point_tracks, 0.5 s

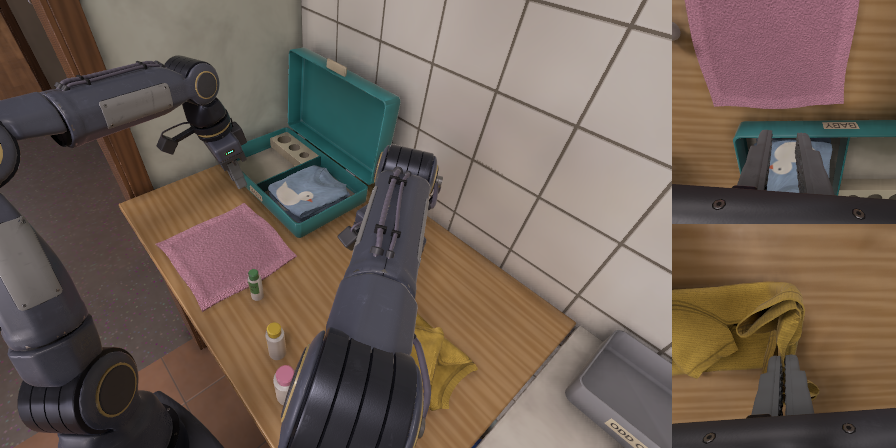R 76 80 679, -8 66 74, -67 -59 45, 3. L -205 -95 794, 14 62 77, -55 -60 58, 20. Base. Camera 670, 3 -71 -71
0: (390.2, 223.4, 0.590)
1: (382.2, 272.3, 0.674)
2: (372.9, 264.1, 0.685)
10: (214.4, 130.6, 0.701)
11: (232.8, 172.0, 0.805)
12: (240.5, 182.3, 0.782)
base: (0.000, 0.000, 0.000)

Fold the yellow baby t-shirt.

0: (422.8, 242.3, 0.556)
1: (403.0, 286.0, 0.647)
2: (393.2, 276.2, 0.655)
10: (214.3, 130.6, 0.701)
11: (232.7, 172.0, 0.806)
12: (240.5, 182.3, 0.782)
